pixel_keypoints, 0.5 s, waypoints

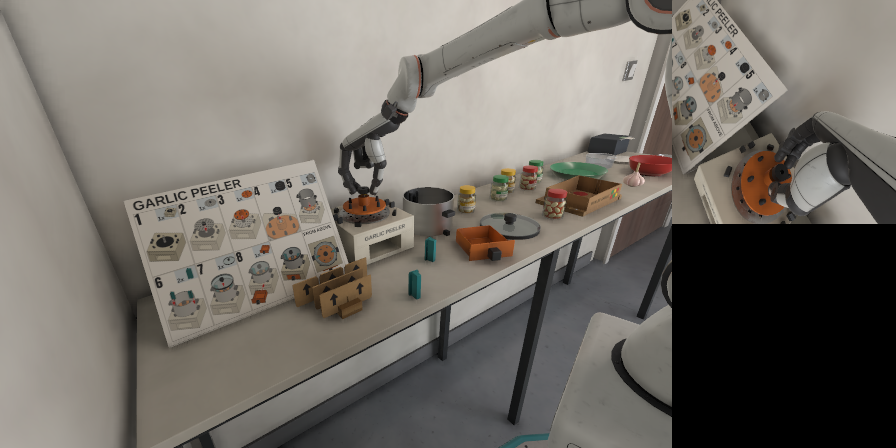R 74 -99 868, 9 90 43, -84 -17 52, 34, tips 21 39 177, 34 94 178, 9 94 178, -14 57 94, -30 56 84. Base. Camera 463, -8 -90 -42

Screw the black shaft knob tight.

R524375502538442519515444486t500500500i500500500m500500501r500500500l500500500 B500500500
